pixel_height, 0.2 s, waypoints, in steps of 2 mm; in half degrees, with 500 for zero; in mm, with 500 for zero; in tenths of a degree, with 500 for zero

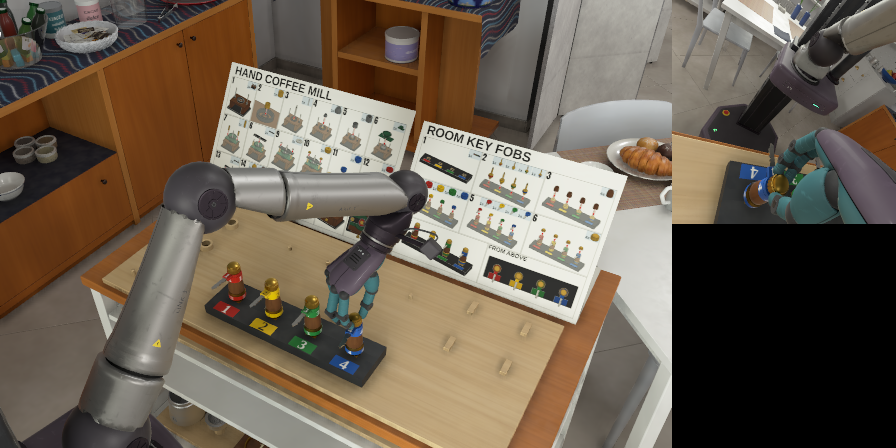R 20 837 816, 0 100 0, -82 0 -58, 17, tips 15 30 124, 24 63 124, 6 62 124, -10 43 56, -22 42 51. Base. Camera 1783, -1 61 79, 100 1 0

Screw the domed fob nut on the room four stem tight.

R353316473500498501485t503515496i499493498m500495498r500500500l500500500 B500500500
